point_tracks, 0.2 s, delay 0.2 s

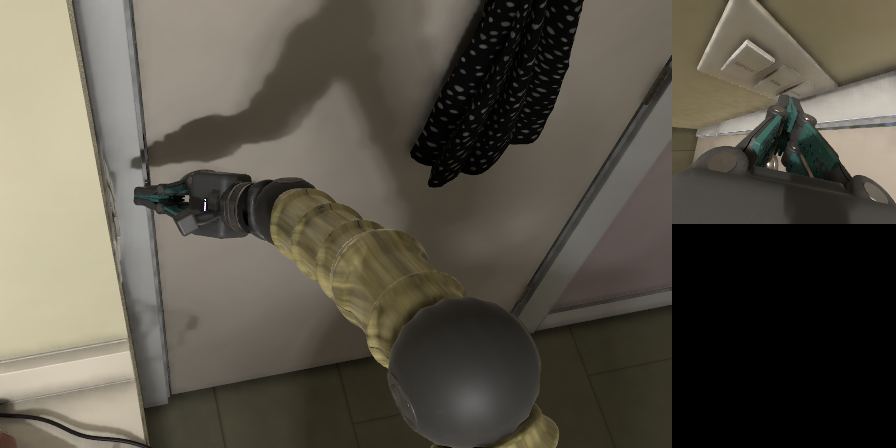R -242 -37 1340, -81 -10 58, 6 -99 -9, 0. Camera 2240, 11 -49 -87
0: (221.2, 203.7, 1.271)
1: (154.5, 203.0, 1.341)
2: (155.2, 188.1, 1.340)

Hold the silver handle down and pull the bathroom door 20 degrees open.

0: (267.2, 223.9, 1.281)
1: (212.0, 225.0, 1.373)
2: (213.4, 186.7, 1.361)
